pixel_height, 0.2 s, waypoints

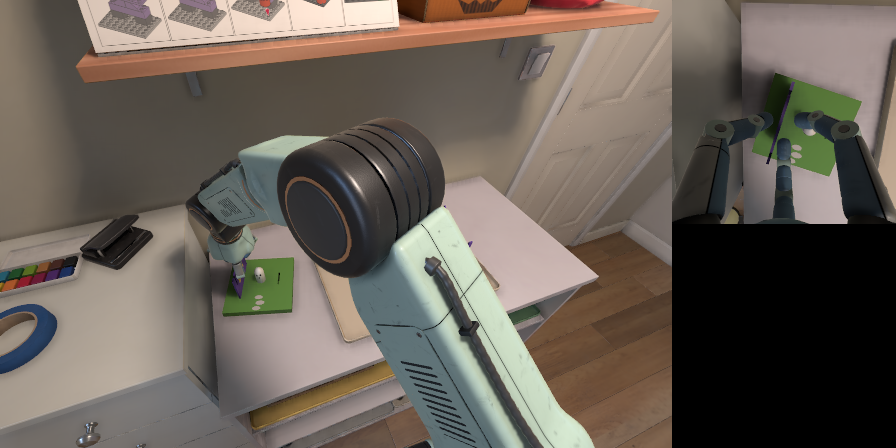R -238 572 455, -15 95 28, 98 19 -12, 30, tips 0 -23 146, 19 11 146, -21 12 146. Base. Camera 676, 0 70 71, 100 0 0

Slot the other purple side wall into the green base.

R243253124498504500500t500500500i500500500m501500500 B500500500
